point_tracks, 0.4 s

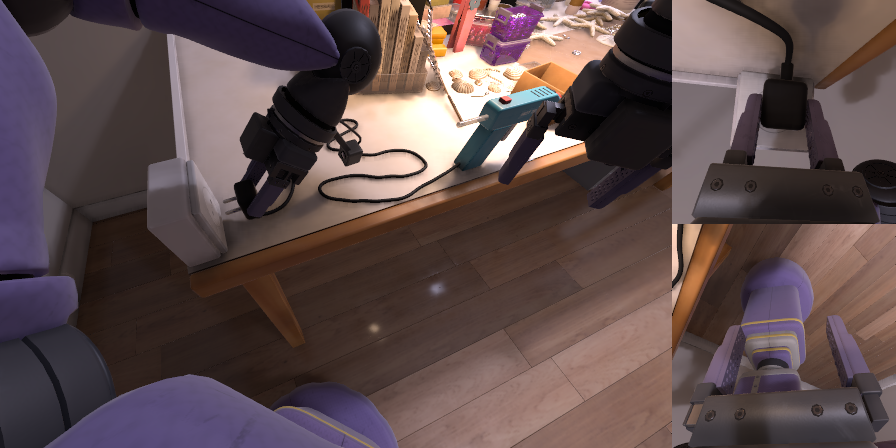R 205 -40 243, 0 57 82, 92 32 -23, 68. L -100 -37 316, -61 64 48, 38 76 -53, 35. Camera 289, 0 -57 -82
0: (703.8, 27.7, 0.144)
1: (504.0, 167.4, 0.253)
2: (608.8, 194.2, 0.233)
10: (308.2, 109.3, 0.259)
11: (258.3, 209.1, 0.302)
12: (248.4, 177.5, 0.331)

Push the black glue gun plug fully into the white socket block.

0: (703.1, 28.0, 0.144)
1: (504.0, 167.5, 0.253)
2: (608.7, 194.2, 0.233)
10: (307.2, 107.7, 0.261)
11: (256.6, 204.2, 0.306)
12: (248.6, 178.5, 0.330)
